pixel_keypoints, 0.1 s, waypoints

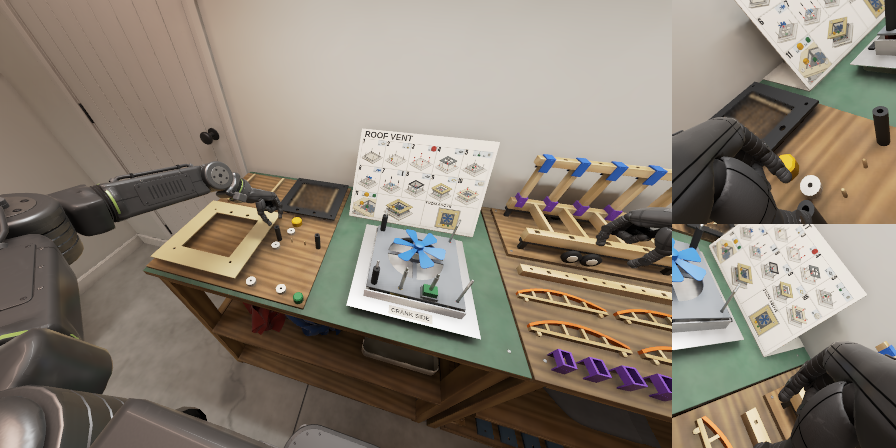R 515 49 408, 0 74 68, -25 -65 71, 24, tips 13 14 105, 13 65 106, 5 37 62, -8 33 56, -18 32 50. L -185 -16 671, 21 82 54, -61 54 -58, 15, tips 12 -20 105, 13 -59 106, 5 -37 62, -9 -34 55, -18 -33 50. Base. Camera 542, 0 -73 -68

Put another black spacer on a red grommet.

R848458498797555494765525503t500500500i500500500m500500499r500500500l500500500 L422437502432497499443486506t500501500i499500500m500500499r500500500l501500499 B500500500
